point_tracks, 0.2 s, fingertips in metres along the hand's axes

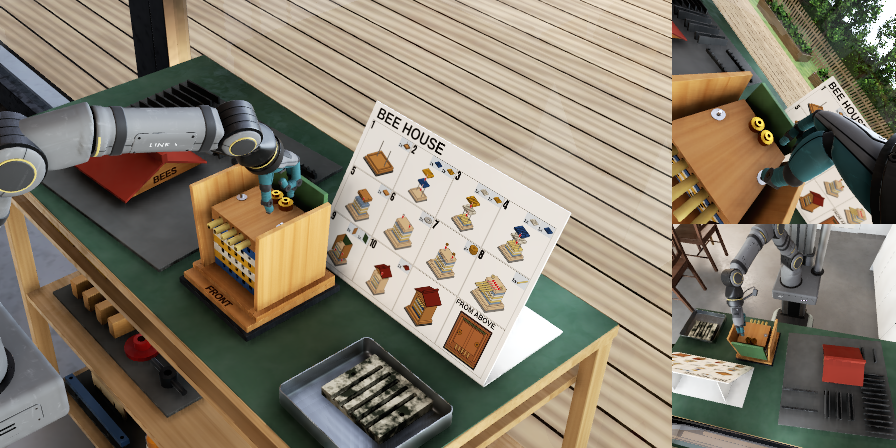R -88 -41 1598, -1 80 60, 61 -48 64, 26, tips 13 12 105, 13 63 105, 6 37 62. Base. Camera 1131, 1 -80 -60
0: (277.9, 133.6, 1.526)
1: (270.7, 204.1, 1.584)
2: (289.0, 191.0, 1.613)
3 thumb: (0.013, 0.012, 0.105)
4 index: (0.013, 0.063, 0.105)
5 middle: (0.006, 0.037, 0.062)
base: (0.000, 0.000, 0.000)

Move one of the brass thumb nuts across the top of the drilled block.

0: (278.1, 129.0, 1.535)
1: (272.5, 199.8, 1.592)
2: (287.5, 185.8, 1.623)
3 thumb: (0.013, 0.014, 0.105)
4 index: (0.013, 0.058, 0.105)
5 middle: (0.006, 0.037, 0.061)
